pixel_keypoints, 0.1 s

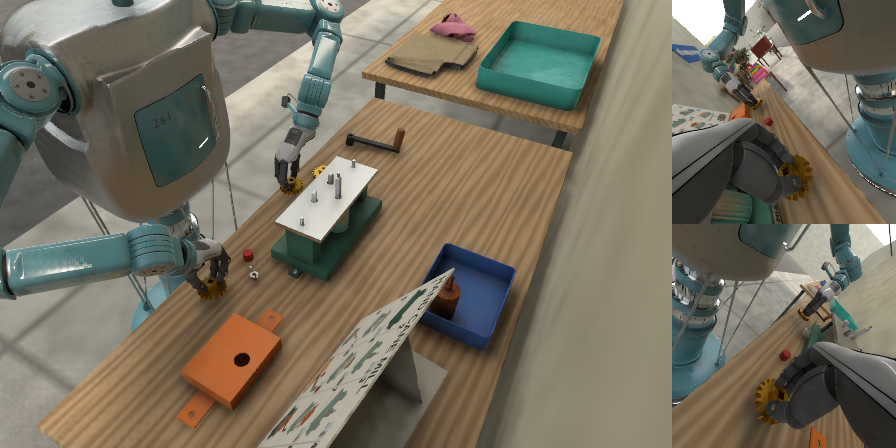R -256 115 947, -1 72 69, 49 -60 63, 18, tips 16 30 124, 21 64 125, 4 63 125. L -115 -113 1175, -1 72 69, 47 -61 64, 18, tips 16 -32 124, 21 -63 125, 4 -65 125. Base. Camera 797, 1 -72 -69

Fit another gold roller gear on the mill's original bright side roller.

R358497467366569475373558465t501520493i500488496m501493497 L449343468454403467449412474t502480492i499513495m500507497 B500500500
